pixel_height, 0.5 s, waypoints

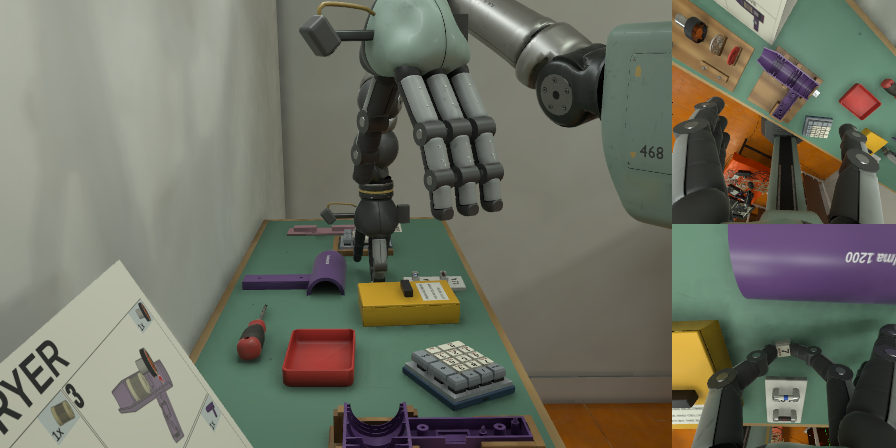R 63 390 1128, 0 100 0, -8 0 100, 13, tips 0 -17 144, 23 101 131, 0 14 146, -23 96 135. L 59 104 549, 0 100 0, -48 0 88, 126, tips 0 76 145, 23 -74 147, 0 -74 147, -23 -74 147. Base. Camera 407, -1 25 97, 100 2 0

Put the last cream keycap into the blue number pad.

R375272028500514500496t500500500i500496503m500497499r500504497 L408178303 B500500500
